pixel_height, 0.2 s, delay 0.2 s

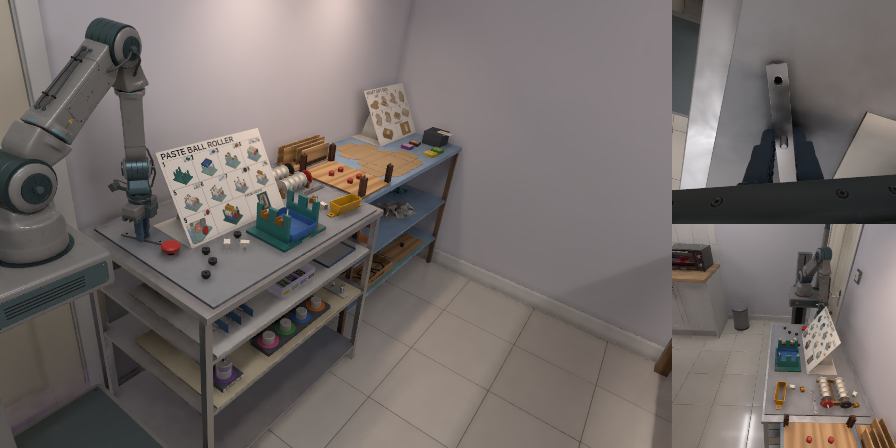R -502 779 1219, 0 100 0, 23 0 97, 17. Base. Camera 804, 6 48 88, 99 -12 0

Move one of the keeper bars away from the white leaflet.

R141227050500500500483 B500500500
